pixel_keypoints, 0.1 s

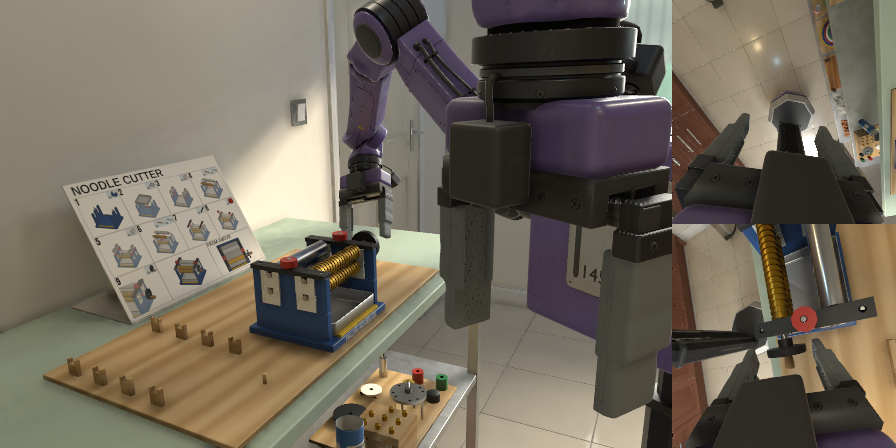R 58 20 1100, 0 97 -25, -82 14 55, 76. L 104 59 294, 4 96 26, -46 -21 86, 94. Base. Camera 456, -4 -96 -26

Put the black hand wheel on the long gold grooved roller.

R527383477550471492507476494 L710319497626615498797743497 B500500500
